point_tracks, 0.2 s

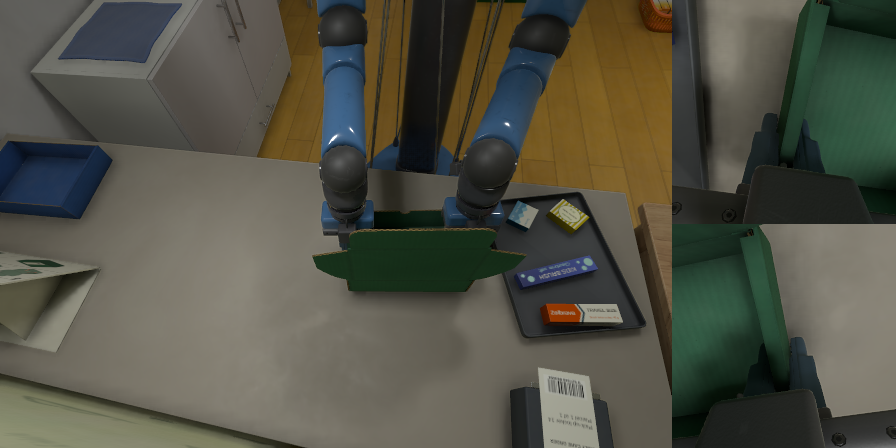R 31 47 736, 8 60 80, -100 1 10, 13. L 255 41 715, 9 60 80, -99 2 10, 13. Base. Camera 719, -9 -48 -87
0: (346.4, 209.3, 0.640)
1: (357.7, 245.3, 0.734)
2: (341.8, 245.4, 0.738)
10: (473.1, 205.5, 0.619)
11: (451.7, 243.3, 0.717)
12: (468.6, 243.1, 0.713)
base: (0.000, 0.000, 0.000)

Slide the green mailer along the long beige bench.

0: (351.1, 195.7, 0.654)
1: (359.6, 233.6, 0.748)
2: (345.9, 232.0, 0.752)
10: (476.2, 207.1, 0.618)
11: (453.9, 243.9, 0.716)
12: (469.1, 245.7, 0.711)
